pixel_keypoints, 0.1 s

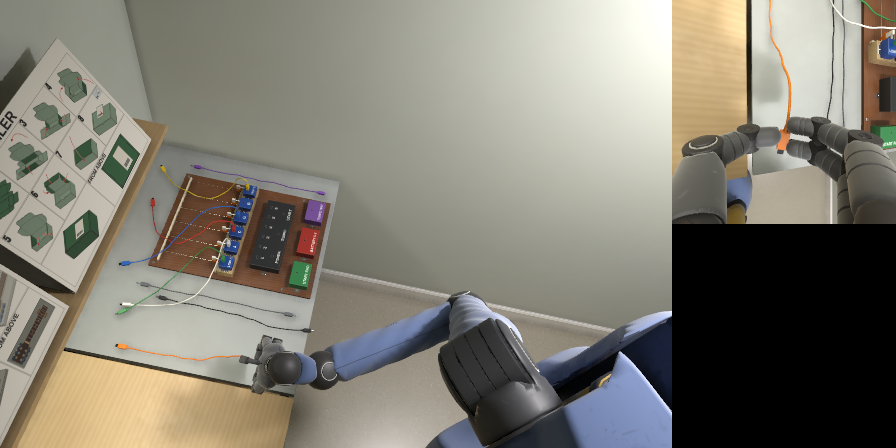R -205 382 1465, -33 20 92, 26 -92 29, 6, tips 0 -15 158, 15 12 160, -15 14 160. Base. Camera 1557, 12 -54 -83

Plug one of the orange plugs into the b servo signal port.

R428702479413700479416691477t500505497i500496498m500497498 B500500500
